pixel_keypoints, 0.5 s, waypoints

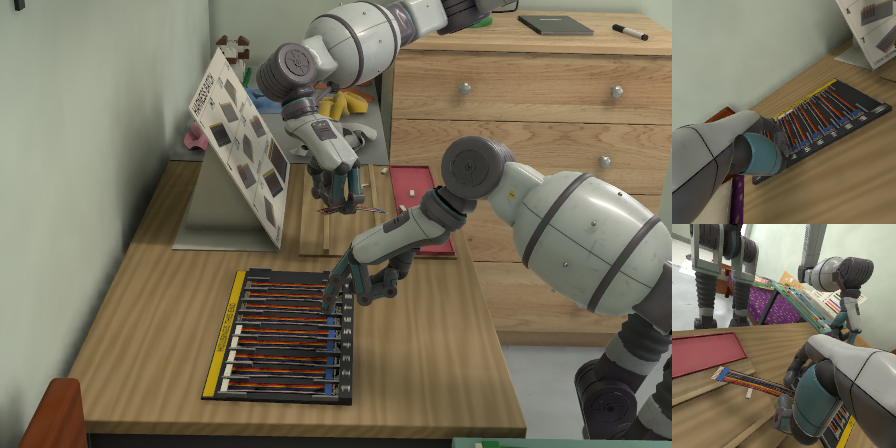R -2 -24 1492, 0 90 43, 57 35 -74, 8, tips 25 38 133, 27 77 135, 9 56 79. L 66 123 1204, -1 91 41, 100 0 3, 0, tips 44 -96 117, 40 -136 150, 7 -50 81. Base. Camera 697, 3 -91 -42

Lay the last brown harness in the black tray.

R439409449441508446439515447t501512495i502489495m500500500 L548514500553629500538629500t500500500i499500500m500500500
